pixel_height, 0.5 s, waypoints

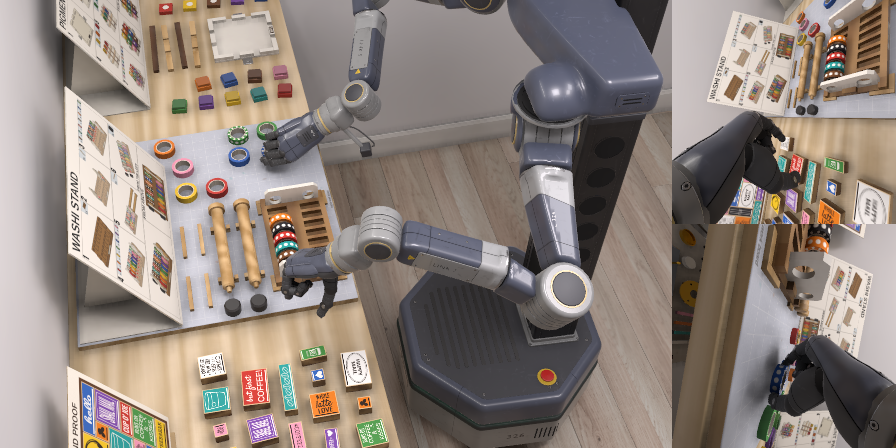R -162 1442 1415, -66 61 44, -56 -1 -83, 28, tips 15 16 125, 15 74 126, 7 44 74, -10 40 66, -21 39 59. L -76 1314 928, -19 94 -29, 83 0 -55, 34, tips 15 -13 124, 15 -80 126, 6 -44 74, -10 -40 66, -21 -39 60. Base. Camera 1476, -1 77 64, 100 2 0

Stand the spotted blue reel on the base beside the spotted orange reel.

R275153055472515468483t501519497i502483496m500500495r500500495l501500495 L304300162500500500499t500500500i500499500m500500500r500500500l500500500 B500500500
